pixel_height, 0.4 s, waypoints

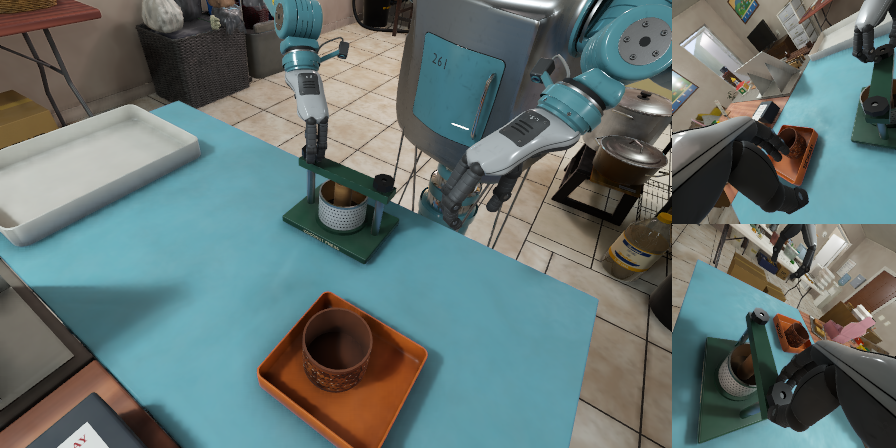R -20 370 591, 0 100 0, 19 0 -98, 28, tips 11 25 124, 21 68 125, 4 69 126. L 199 300 357, 0 100 0, 92 0 39, 52, tips 15 -13 125, 21 -80 125, 4 -81 125. Base. Camera 517, 4 69 72, 100 -6 0

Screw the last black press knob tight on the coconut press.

R312149147500554501484t510532488i499480493m501486495 L472208217t500500500i500500500 B500500500
